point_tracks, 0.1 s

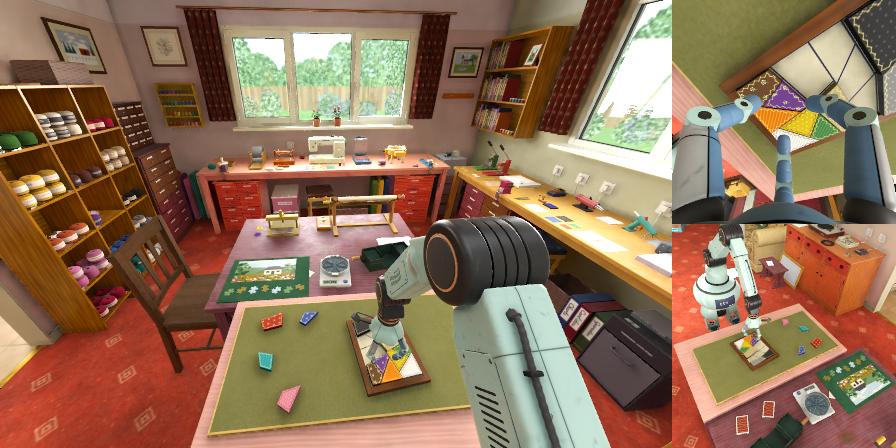R 141 386 745, -1 87 49, 76 -32 57, 57, tips 0 -37 147, 31 18 147, -32 18 147. Base. Head -6 30. Camera 794, 0 -87 -50
0: (386.0, 324.3, 0.686)
1: (373.1, 358.9, 0.723)
2: (389.6, 343.3, 0.767)
3: (0.000, -0.037, 0.147)
4: (0.031, 0.018, 0.147)
5: (-0.032, 0.018, 0.147)
base: (0.000, 0.000, 0.000)
head: (-0.102, 0.521)

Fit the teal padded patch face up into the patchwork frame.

base: (0.000, 0.001, 0.000)
